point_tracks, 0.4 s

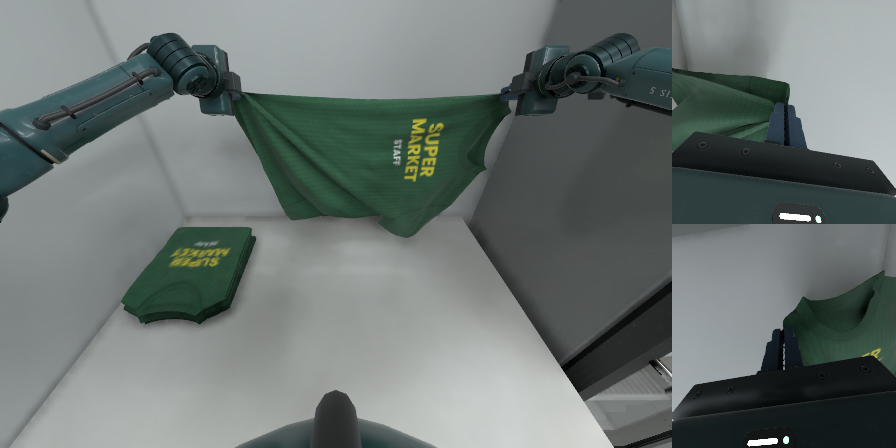R 392 -297 572, 0 -29 96, 0 96 29, 4. L -231 -297 567, 0 -31 95, 0 -95 -31, 3. Base. Head 0 38. Camera 1432, 0 -79 -62
0: (549.8, 79.2, 0.457)
1: (507.7, 86.7, 0.569)
2: (505.5, 98.5, 0.576)
10: (207.1, 79.1, 0.453)
11: (232.3, 86.0, 0.564)
12: (233.5, 97.4, 0.571)
base: (0.000, 0.000, 0.000)
head: (-0.001, 0.666)

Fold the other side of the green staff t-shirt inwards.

0: (556.0, 105.5, 0.441)
1: (509.9, 115.0, 0.557)
2: (508.5, 127.5, 0.562)
10: (200.2, 103.6, 0.436)
11: (228.7, 114.7, 0.552)
12: (229.3, 124.3, 0.555)
